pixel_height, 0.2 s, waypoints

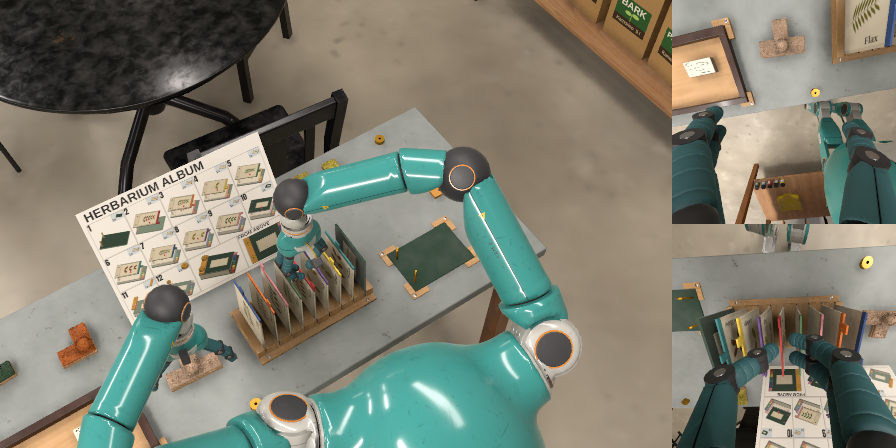R -106 1401 833, 1 100 -1, -84 1 -54, 10, tips 0 -14 145, 12 13 147, -12 13 147. L -305 1376 607, -1 100 -1, 95 1 32, 126, tips 0 75 145, 12 -74 147, -12 -74 147. Base. Camera 1620, -2 83 56, 100 3 0

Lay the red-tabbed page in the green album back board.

R303266219501500500501t500500500i500500500m500500500 L191367243500500500500 B500500500
